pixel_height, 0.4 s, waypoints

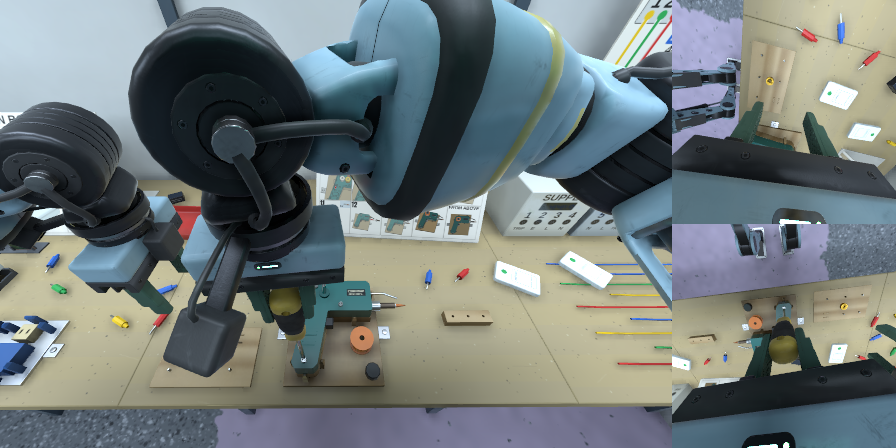R -51 254 128, 0 100 -1, -99 0 -12, 31. L -236 321 196, 0 100 -1, 0 1 100, 57. Base. Head 0 45. Camera 498, 0 71 71, 100 0 0

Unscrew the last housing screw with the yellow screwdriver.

R288292251500588500469 L172284177 B500500500 E500499
